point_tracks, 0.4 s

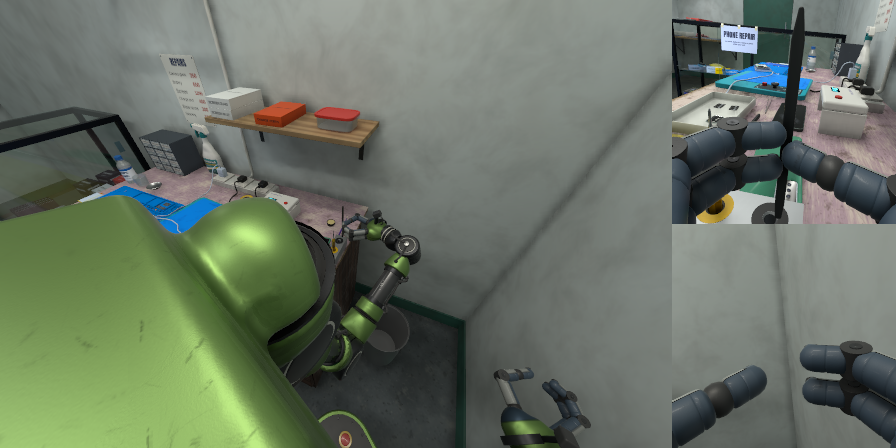R 404 300 443, 61 -57 54, 79 41 -46, 20, tips 0 -19 129, 12 18 131, -12 18 131. L 23 1 784, -97 -16 19, 25 -64 73, 0, tips 0 8 128, 12 -8 131, -12 -8 131. Base. Head 59 41. Camera 1280, 0 -75 -66
0: (531.0, 441.6, 0.378)
1: (527.3, 367.5, 0.452)
2: (551.8, 382.1, 0.434)
3: (0.000, -0.019, 0.129)
4: (0.012, 0.018, 0.131)
5: (-0.012, 0.018, 0.131)
10: (376.1, 228.7, 0.762)
11: (342.3, 221.4, 0.792)
12: (341.0, 225.0, 0.777)
13: (0.000, 0.008, 0.128)
14: (0.012, -0.008, 0.131)
15: (-0.012, -0.008, 0.131)
base: (0.000, 0.000, 0.000)
head: (1.027, 0.722)

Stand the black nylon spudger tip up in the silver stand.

0: (530.9, 441.6, 0.378)
1: (527.3, 367.5, 0.452)
2: (551.6, 382.0, 0.434)
10: (373.3, 230.4, 0.763)
11: (339.7, 223.0, 0.793)
12: (338.4, 226.7, 0.779)
13: (0.000, 0.004, 0.127)
14: (0.012, -0.005, 0.130)
15: (-0.012, -0.005, 0.130)
